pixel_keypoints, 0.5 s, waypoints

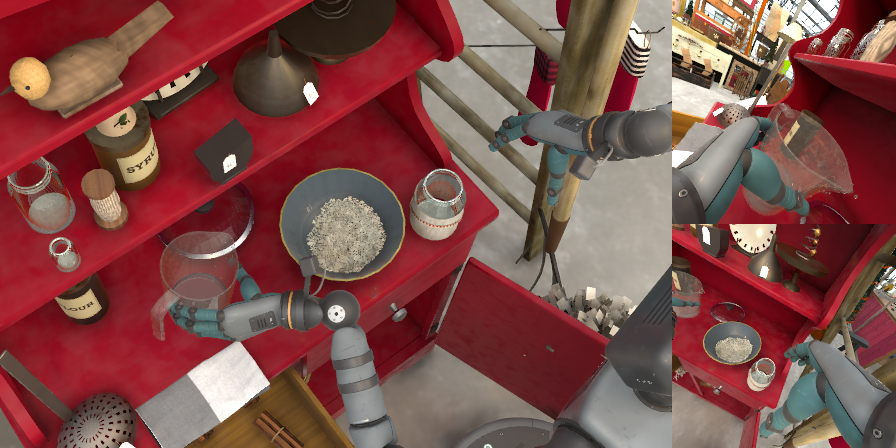R 279 -79 1319, -22 54 81, -64 -71 30, 96, tips 15 -12 123, 21 106 124, 4 107 126, -12 107 122, -28 105 102. L -207 98 1413, -71 -42 56, 69 -56 46, 96, tips 16 14 122, 20 -110 122, 4 -108 125, -13 -104 122, -28 -101 104. Camera 1446, 3 -44 -90

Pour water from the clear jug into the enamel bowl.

R721342500714460500660379500t500499500i500501500m500500500r499500500l500500500 L410664512378581506334659514t498465503i500524505m501519502r500509502l500499499
